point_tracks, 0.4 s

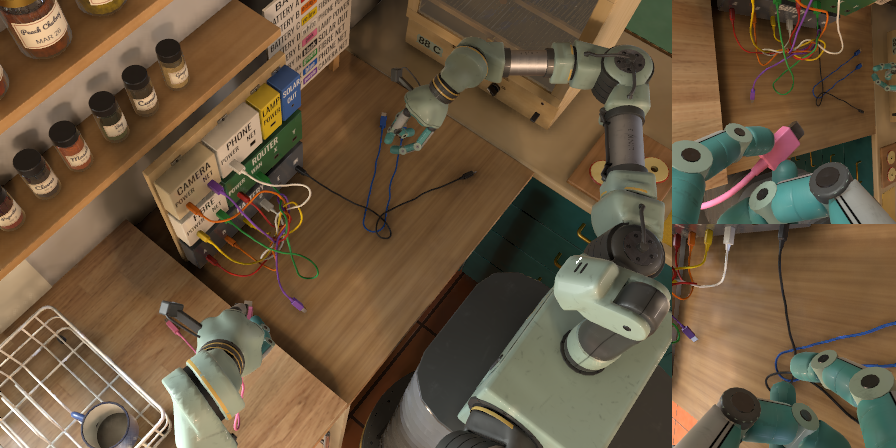R 116 -173 1392, -60 58 55, 67 0 74, 21, tips 0 28 102, 12 7 147, -12 6 147. L -133 135 959, 6 -22 97, 11 -97 -23, 24, tips 0 -29 102, 14 -8 146, -14 -7 147. Base. Camera 1333, 2 -45 -89
0: (428.3, 102.8, 1.326)
1: (384.0, 140.6, 1.377)
2: (395.9, 142.4, 1.407)
3: (0.000, 0.028, 0.102)
4: (0.012, 0.007, 0.147)
5: (-0.012, 0.006, 0.147)
10: (225.9, 349.6, 0.842)
11: (245.4, 301.4, 0.954)
12: (242.9, 329.9, 0.964)
13: (0.000, -0.029, 0.102)
14: (0.014, -0.008, 0.146)
15: (-0.014, -0.007, 0.147)
base: (0.000, 0.000, 0.000)

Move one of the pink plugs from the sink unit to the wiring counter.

0: (428.4, 102.7, 1.326)
1: (384.0, 140.6, 1.377)
2: (395.8, 142.4, 1.407)
3: (0.000, 0.028, 0.100)
10: (273.5, 339.8, 0.809)
11: (309.8, 302.8, 0.918)
12: (302.2, 320.6, 0.926)
14: (0.005, -0.007, 0.143)
15: (-0.004, -0.007, 0.143)
